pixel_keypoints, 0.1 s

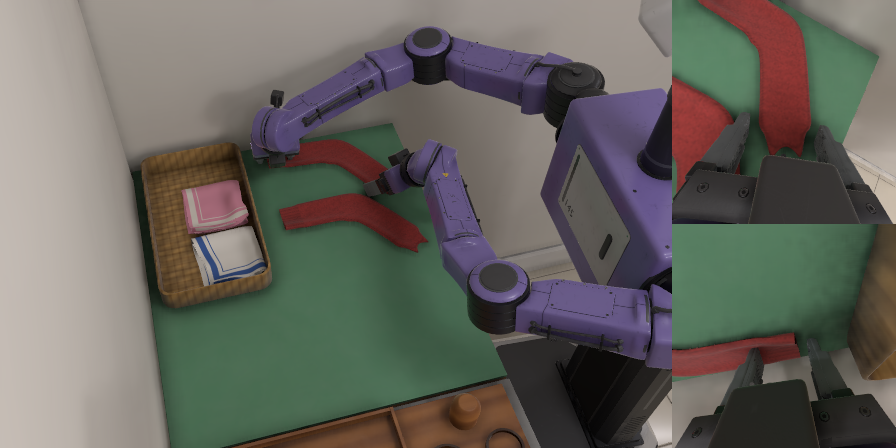R -134 -150 1625, -9 14 99, -98 13 -11, 54. L 106 -93 1580, -37 9 92, 81 -45 37, 79. Base. Camera 1976, 1 -62 -78

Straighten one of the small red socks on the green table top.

R439376502455393501421399501 L575421501567418501531448501 B500500500
